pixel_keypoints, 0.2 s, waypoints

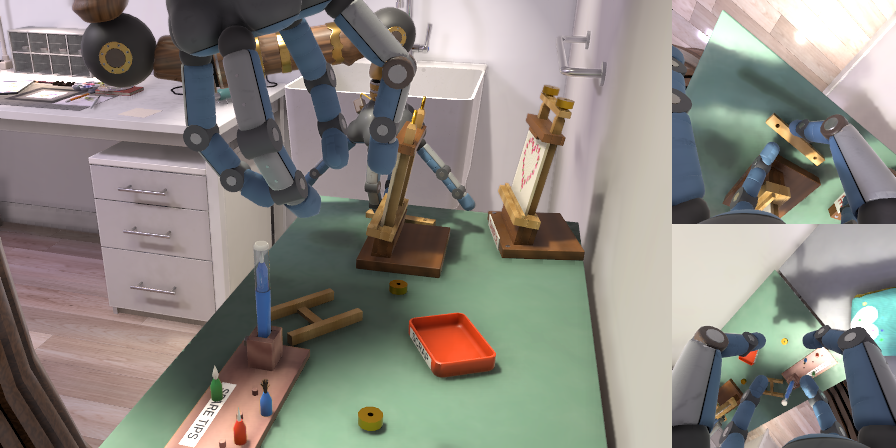R -13 -42 517, 34 88 34, -92 23 33, 75, tips 0 -47 179, 48 0 178, 0 47 178, -48 0 179. L 84 -40 1194, 0 92 39, 39 -36 85, 28, tips 0 24 179, 146 0 158, 0 -23 179, -146 0 157. Camera 1283, 1 -92 -39

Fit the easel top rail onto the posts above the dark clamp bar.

R422184499544391497424440500t500500500i500500500m500501500r500500500 L549374504552465505543480502t500500499i500500500m500499500r500500500
